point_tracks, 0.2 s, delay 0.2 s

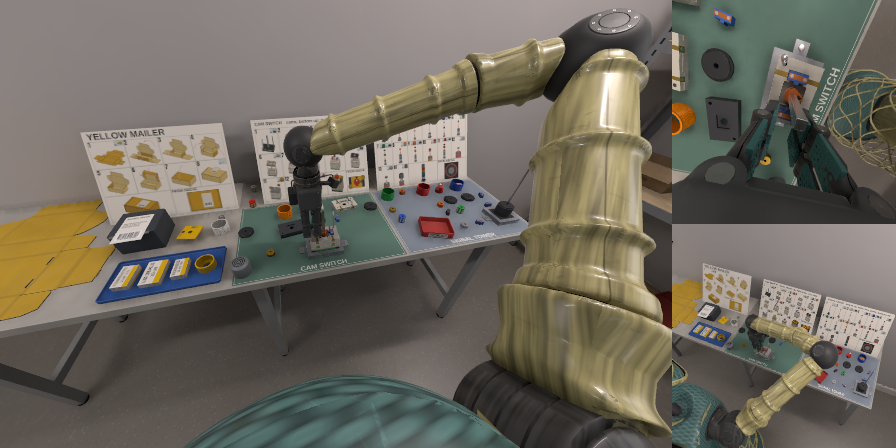R -69 9 633, 0 75 66, 22 64 -73, 23. Base. Camera 517, 0 -75 -66
0: (307.1, 190.2, 0.554)
1: (309.5, 221.4, 0.649)
2: (311.5, 231.4, 0.617)
base: (0.000, 0.000, 0.000)

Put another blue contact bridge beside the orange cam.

0: (306.8, 192.9, 0.559)
1: (309.4, 224.5, 0.650)
2: (311.0, 232.4, 0.625)
